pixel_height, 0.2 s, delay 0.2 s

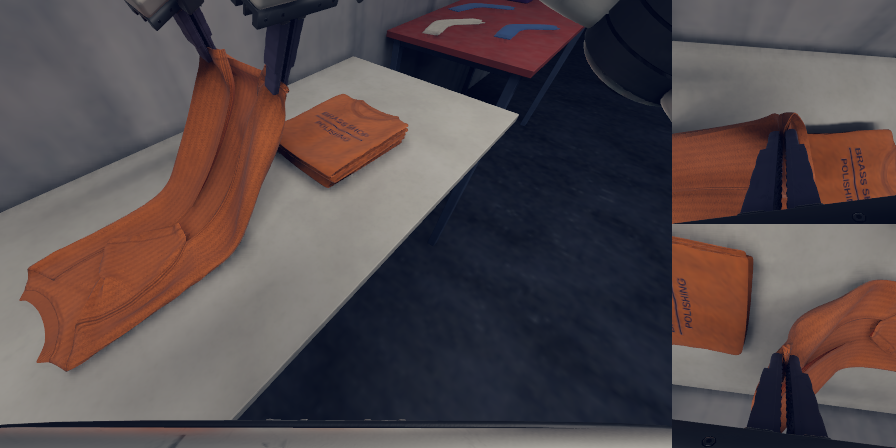R -96 194 444, -32 90 30, -68 0 -73, 6. L -249 195 580, -9 83 55, 62 -38 68, 6. Base. Head 0 52. Camera 488, 0 78 62, 100 0 0

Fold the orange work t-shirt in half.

R278058325502500502501 L205030323506499498501 B500500500 E500500
